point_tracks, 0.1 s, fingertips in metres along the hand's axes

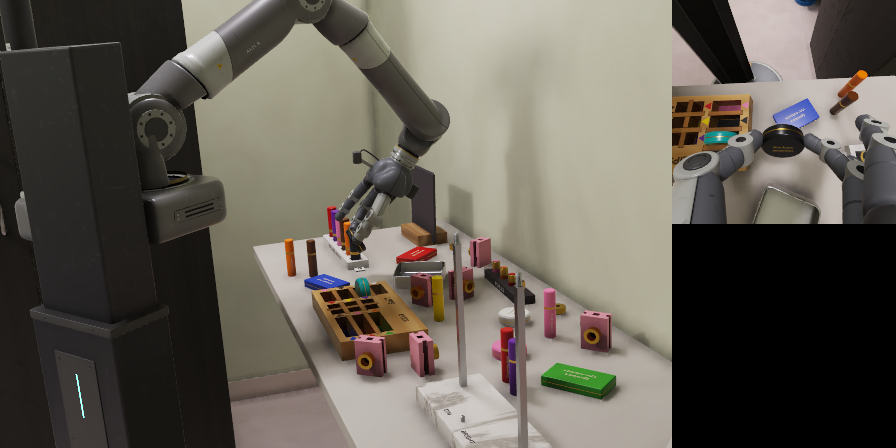R 48 14 1806, -53 84 14, -11 -24 97, 50, tips 0 -39 176, 30 97 176, 0 35 178, -30 94 176. Base. Camera 593, -8 -97 -24
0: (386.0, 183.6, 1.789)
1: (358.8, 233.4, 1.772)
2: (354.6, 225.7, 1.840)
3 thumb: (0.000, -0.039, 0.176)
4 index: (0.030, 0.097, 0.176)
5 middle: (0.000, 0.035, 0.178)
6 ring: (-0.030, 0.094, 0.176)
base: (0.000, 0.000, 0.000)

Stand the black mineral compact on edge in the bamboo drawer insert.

0: (389.9, 193.8, 1.753)
1: (355.0, 239.0, 1.738)
2: (351.3, 232.8, 1.791)
3 thumb: (0.000, -0.026, 0.173)
5 middle: (0.000, 0.017, 0.174)
